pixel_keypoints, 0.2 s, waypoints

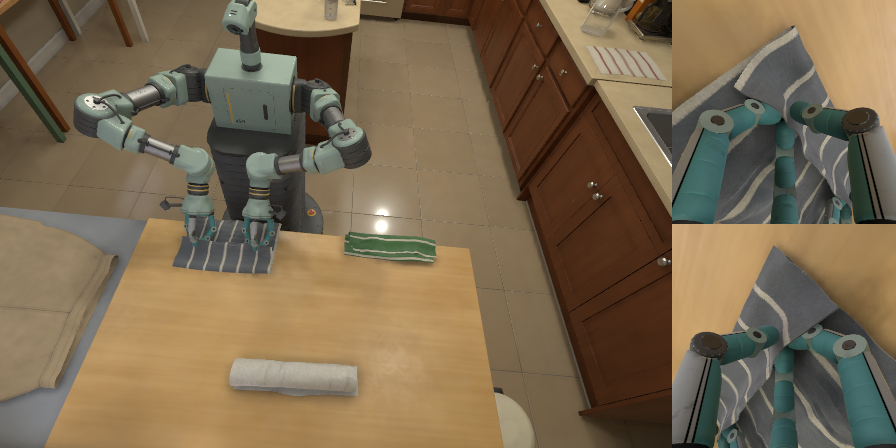R -425 53 1103, -11 96 25, 1 -25 97, 7, tips 0 -14 144, 8 5 143, -9 5 143. L -245 67 1107, -10 97 22, -1 22 -98, 8, tips 0 15 144, 9 -5 143, -10 -5 144. Base. Camera 1848, 7 -57 -82

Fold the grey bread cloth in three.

R360471489358531484365520511t500488502i515508504m486508504 L421477488417539483422527512t500514502i515491503m485490503 B501500500
